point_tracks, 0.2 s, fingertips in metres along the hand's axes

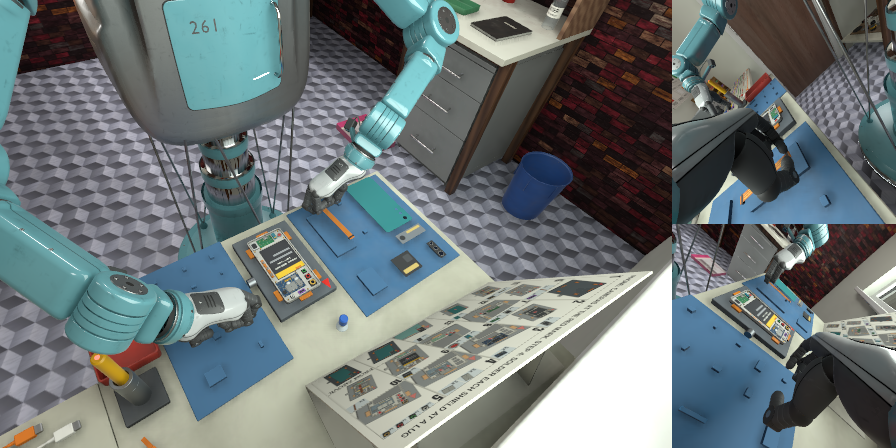R -175 169 598, -9 63 77, 86 -35 38, 25, tips 16 19 106, 17 74 107, 7 44 74. L -29 -29 807, -13 65 75, 79 -39 47, 1, tips 18 -34 107, 19 -57 108, 7 -44 65. Base. Camera 641, 9 -63 -77
0: (213.8, 292.1, 0.505)
1: (212.5, 334.5, 0.590)
2: (239.4, 321.8, 0.607)
3 thumb: (0.016, 0.019, 0.106)
4 index: (0.017, 0.074, 0.107)
5 middle: (0.007, 0.044, 0.074)
10: (327.7, 167.9, 0.717)
11: (325.4, 208.0, 0.812)
12: (317.5, 211.7, 0.802)
13 thumb: (0.018, -0.034, 0.107)
14 index: (0.019, -0.057, 0.108)
15 middle: (0.007, -0.044, 0.065)
base: (0.000, 0.000, 0.000)

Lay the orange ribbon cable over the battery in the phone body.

0: (213.7, 292.1, 0.505)
1: (212.4, 334.5, 0.590)
2: (239.4, 321.8, 0.607)
4 index: (0.016, 0.074, 0.107)
10: (319.2, 169.7, 0.703)
11: (317.6, 210.4, 0.798)
12: (309.9, 213.9, 0.788)
13 thumb: (0.018, -0.037, 0.105)
14 index: (0.019, -0.054, 0.106)
